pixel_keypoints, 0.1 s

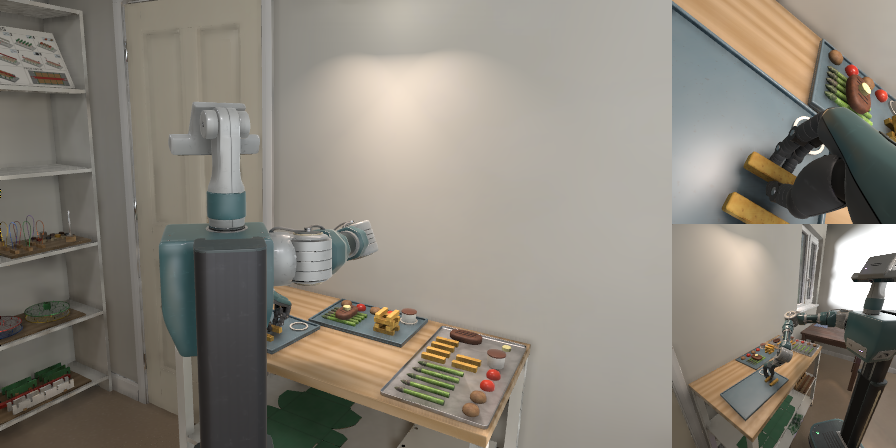R -197 319 1561, -5 98 21, 59 -15 79, 12, tips 15 33 125, 24 60 126, 7 60 125, -10 42 57, -22 42 52. Base. Camera 691, 3 -98 -22

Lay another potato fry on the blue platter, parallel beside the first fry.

R437599500434654503439652497t501508497i499496499m500496499r500499501l501500500 B500500500
